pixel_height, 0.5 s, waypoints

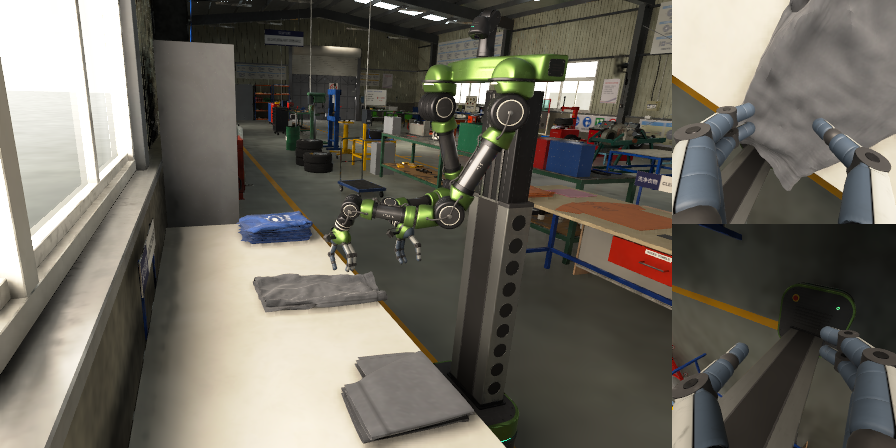R 324 642 1710, 23 91 -35, -50 41 76, 79, tips 0 -49 146, 12 47 147, -12 48 147. L 42 631 1573, 8 96 -26, -67 24 70, 64, tips 0 41 146, 12 -40 147, -12 -40 147. Base. Camera 746, 1 28 96, 100 -3 0

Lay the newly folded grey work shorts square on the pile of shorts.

R398265078456535488501t500499500i500501500m500501500 L367271107545489552501t500500500i500500500m500500500 B500500500
